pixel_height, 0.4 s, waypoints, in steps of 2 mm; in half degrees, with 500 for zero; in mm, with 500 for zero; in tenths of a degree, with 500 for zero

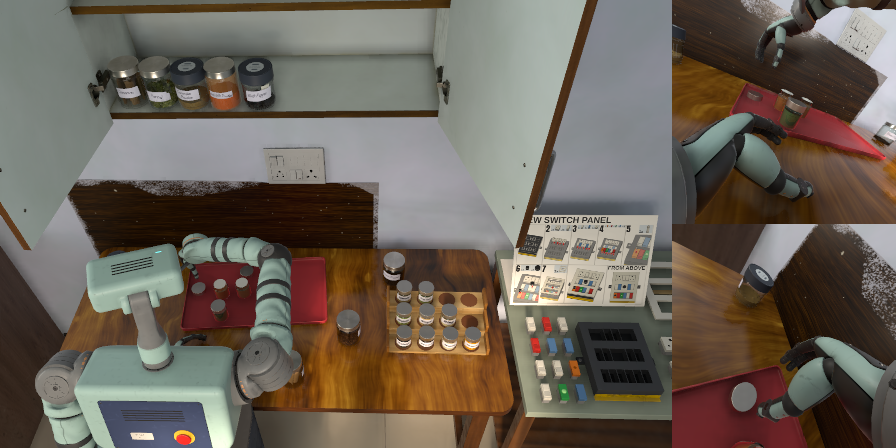R -523 1428 1164, 1 100 -1, -61 1 80, 58, tips 12 4 105, 18 75 105, 3 74 106. L -462 1519 924, 92 34 21, 23 0 -97, 66, tips 13 0 104, 18 -78 106, 4 -78 106. Base. Camera 2267, -3 73 69, 100 4 0

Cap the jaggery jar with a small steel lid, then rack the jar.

R194277397501499500501t500500500i500500500m500500500 L203348374500500500501t500501500i500499500m500500500 B500500500
